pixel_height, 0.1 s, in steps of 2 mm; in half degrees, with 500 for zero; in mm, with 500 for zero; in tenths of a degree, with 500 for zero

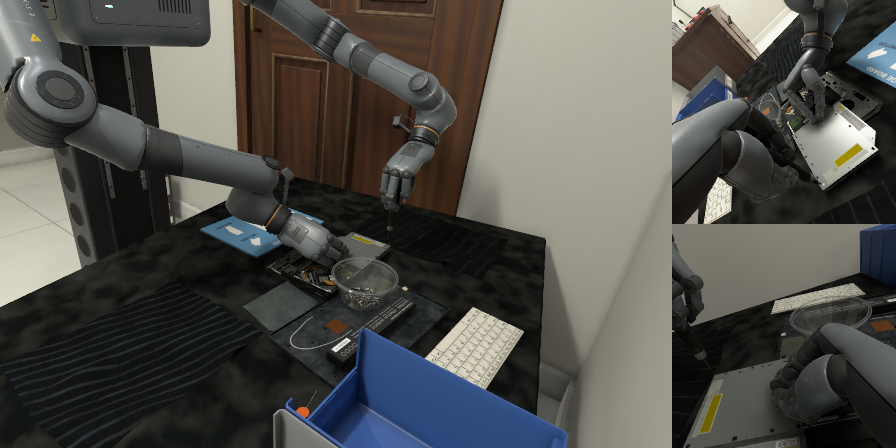R 40 427 751, 64 63 45, 58 -1 -82, 0, tips 17 38 122, 24 50 125, 6 44 71, -13 40 63. L 151 334 810, 0 100 -3, 60 3 80, 8, tips 17 -34 123, 24 -57 124, 6 -59 124, -14 -43 56. Base. Camera 960, 3 44 90, 100 -7 0

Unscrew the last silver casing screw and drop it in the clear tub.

R339251265500500500500t498501500i500502500m500500501r500500500 L394202313497556502492t505465483i499519492m500520488r500500500 B500500500
